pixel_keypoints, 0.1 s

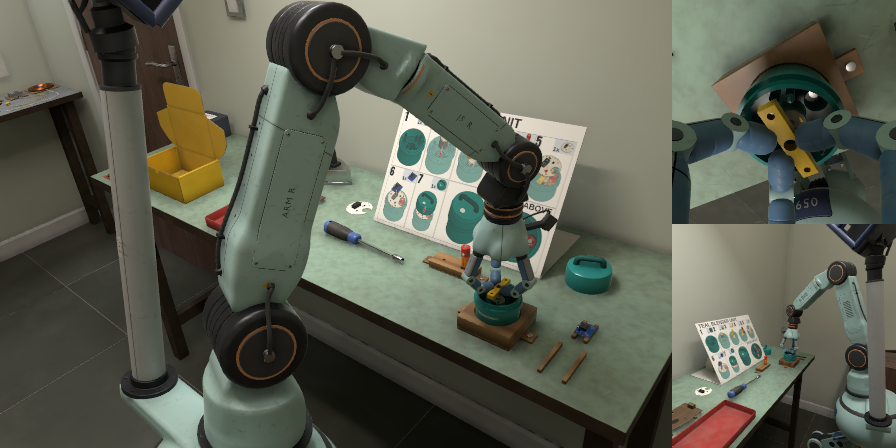R 274 113 979, 7 85 52, -21 53 -82, 12, tips 0 -14 132, 15 8 132, -10 4 131. Base. Camera 687, -10 -86 -50

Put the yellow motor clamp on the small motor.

R663514502657595498657605508t500502499i495498498m504501498 B500500500
